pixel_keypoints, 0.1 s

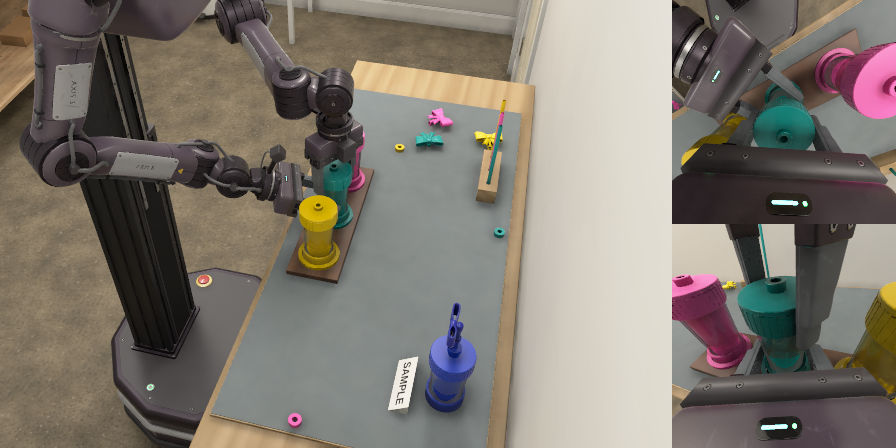R -8 -53 1394, 93 19 32, 10 70 -70, 56. L -4 -88 1359, -1 70 71, 75 -47 47, 70. Base. Camera 1823, 1 -71 -71

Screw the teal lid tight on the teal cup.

R439442500493445498497477502 L497361501515426492479440509 B500500500
